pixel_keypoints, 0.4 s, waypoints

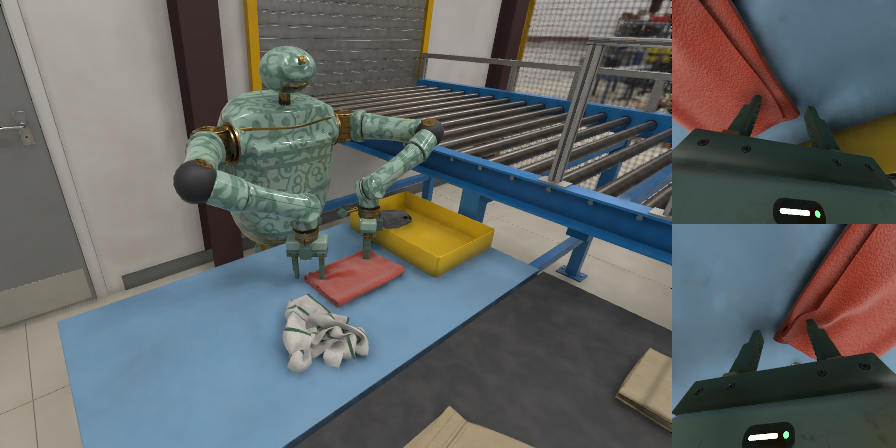R -76 144 1092, 3 89 46, 100 0 -7, 61. L 97 84 1220, -2 91 41, 6 -40 91, 61. Base. Camera 655, 3 -89 -46

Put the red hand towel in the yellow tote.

R470524506457578505488578505 L531491504529532507529552500 B500500500
